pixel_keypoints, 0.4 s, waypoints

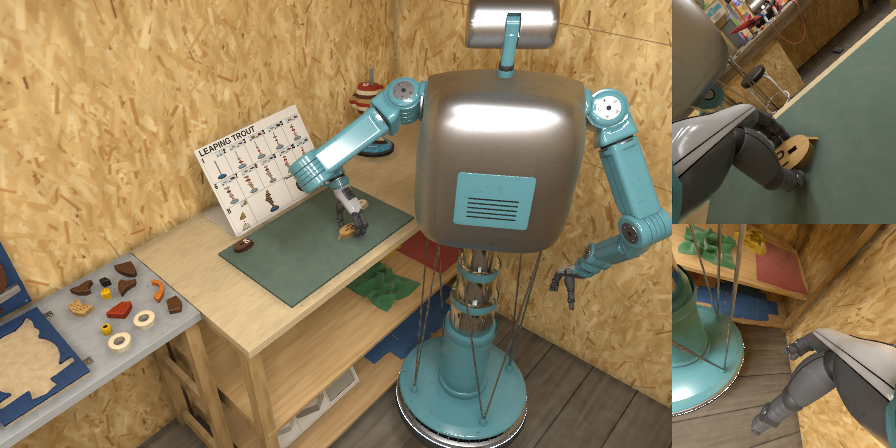R 732 235 1798, -5 93 38, -13 -38 92, 96, tips 15 -12 123, 21 106 124, 4 106 125. L 43 15 1752, 1 83 56, -70 -40 59, 53, tips 15 -13 124, 22 -80 126, 4 -82 125. Base. Camera 1950, -5 -79 -61

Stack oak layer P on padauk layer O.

R731557500t500500500 L513457500505500498519512503t500493500i500509500m500507500 B500500500
